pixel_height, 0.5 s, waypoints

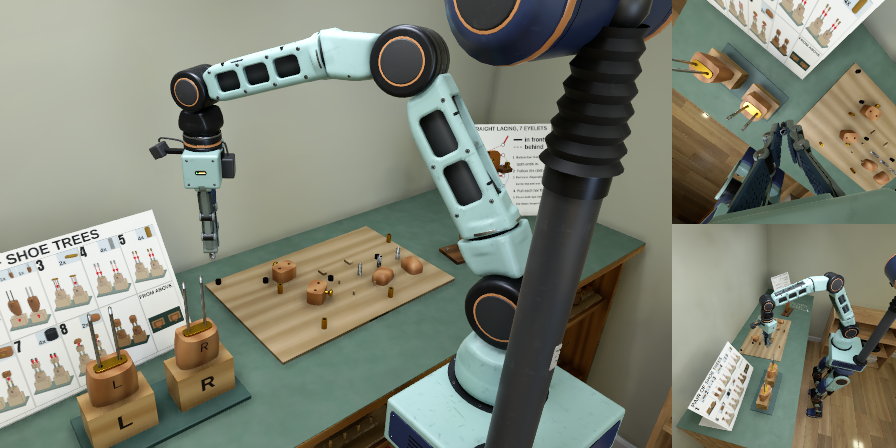R -215 505 880, 0 100 0, -8 0 100, 11. Base. Camera 811, 1 47 88, 100 -3 0

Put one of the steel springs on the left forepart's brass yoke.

R106262348500479500489 B500500500
